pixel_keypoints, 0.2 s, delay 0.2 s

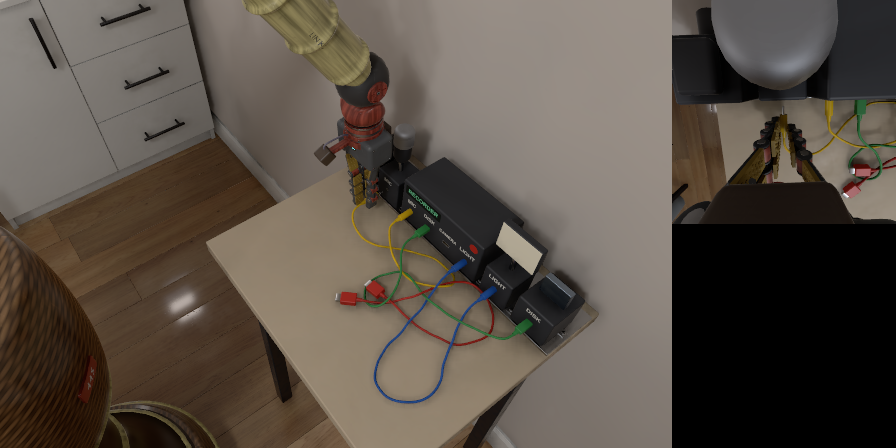R 59 -53 1034, 7 59 81, 60 62 -51, 10. Camera 828, -1 -63 -78

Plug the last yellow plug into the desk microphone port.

R533388505531449502538458507
